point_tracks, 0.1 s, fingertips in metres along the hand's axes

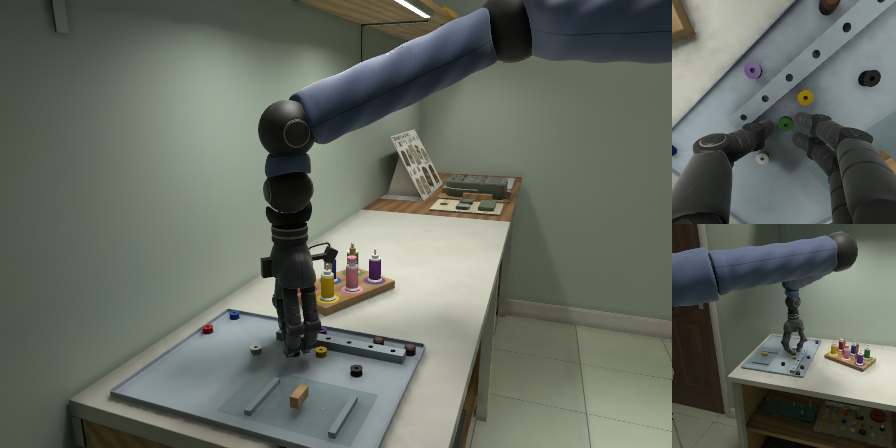R -75 198 867, 0 96 28, 41 25 -88, 22, tips 0 -23 177, 15 22 178, -15 22 178. Base. Camera 450, -1 -97 -26
0: (290.0, 272.4, 0.834)
1: (288.1, 331.5, 0.886)
2: (296.1, 342.4, 0.849)
3 thumb: (0.000, -0.023, 0.177)
4 index: (0.015, 0.022, 0.178)
5 middle: (-0.015, 0.022, 0.178)
base: (0.000, 0.000, 0.000)

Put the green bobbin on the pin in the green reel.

0: (291.0, 276.6, 0.836)
1: (288.9, 335.2, 0.888)
2: (296.9, 346.3, 0.851)
